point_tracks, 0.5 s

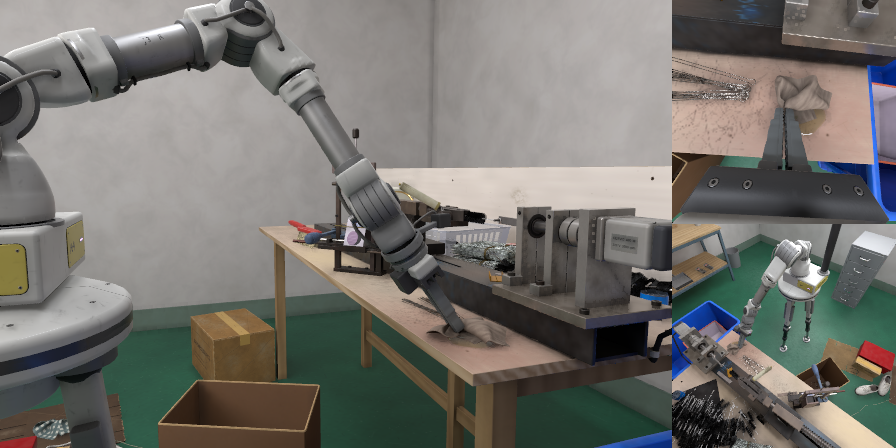R 195 163 812, 56 79 26, 30 9 -95, 3. Camera 1023, -1 -99 -11
0: (415.6, 266.0, 0.782)
1: (449.4, 319.8, 0.823)
2: (456.8, 323.7, 0.802)

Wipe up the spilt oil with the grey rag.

0: (429.7, 276.1, 0.715)
1: (465.6, 334.3, 0.756)
2: (473.4, 338.6, 0.737)
